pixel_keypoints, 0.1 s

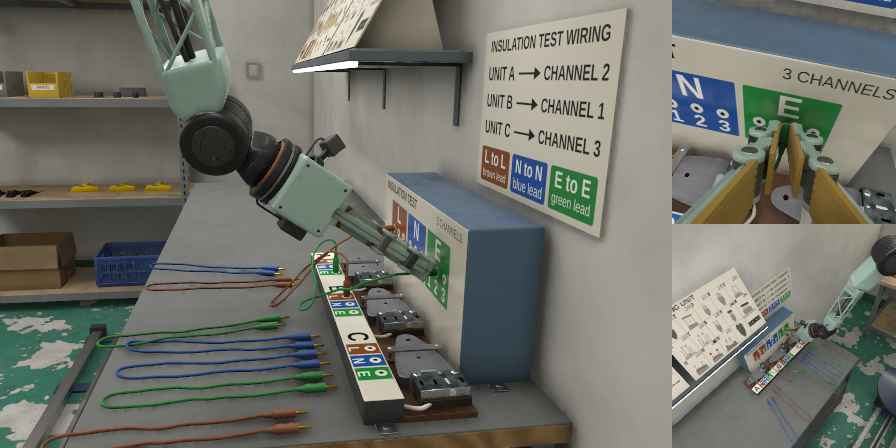R 117 56 865, 79 51 34, 25 24 -94, 11. Base. Camera 404, 1 -97 -24

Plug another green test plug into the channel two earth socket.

R514494500575552494581558505 B500500500
